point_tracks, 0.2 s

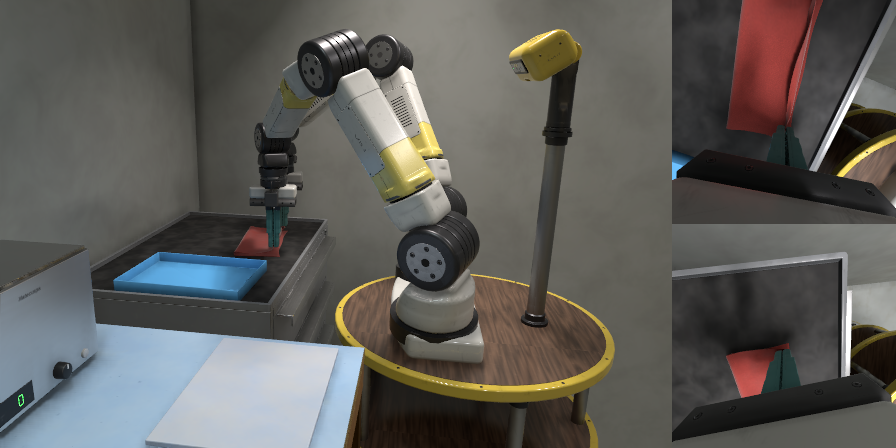R -153 -8 1566, -2 97 25, 100 2 -2, 1. L -157 44 1369, -2 97 26, 100 2 -1, 2. Camera 435, 2 -97 -26
0: (281.9, 179.3, 1.535)
1: (278.5, 220.2, 1.566)
2: (285.7, 220.3, 1.565)
10: (272.4, 194.1, 1.338)
11: (277.3, 240.7, 1.369)
12: (268.5, 240.5, 1.369)

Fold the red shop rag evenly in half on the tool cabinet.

0: (282.9, 180.6, 1.536)
1: (279.8, 221.5, 1.567)
2: (286.7, 221.7, 1.566)
10: (273.5, 196.1, 1.338)
11: (278.1, 242.6, 1.369)
12: (270.2, 242.4, 1.369)
